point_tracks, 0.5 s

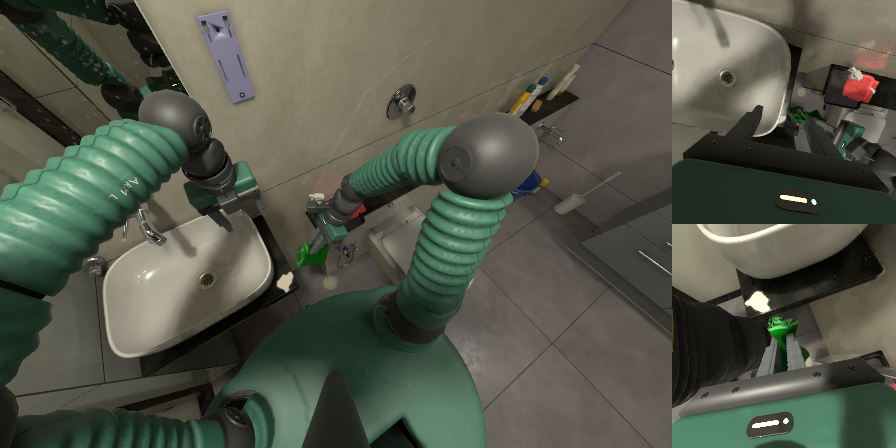R -73 74 705, -47 62 63, -43 -78 46, 12. L -209 -15 515, -4 42 91, 86 -44 25, 71. Base. Camera 1429, 0 -49 -87
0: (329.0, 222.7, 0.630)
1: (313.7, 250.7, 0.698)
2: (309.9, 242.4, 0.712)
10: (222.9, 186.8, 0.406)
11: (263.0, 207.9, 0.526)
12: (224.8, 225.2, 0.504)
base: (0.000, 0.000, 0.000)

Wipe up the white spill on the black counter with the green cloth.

0: (321.0, 232.0, 0.618)
1: (304.1, 262.6, 0.671)
2: (299.5, 256.0, 0.681)
10: (222.9, 186.7, 0.407)
11: (262.9, 207.8, 0.527)
12: (224.8, 225.1, 0.504)
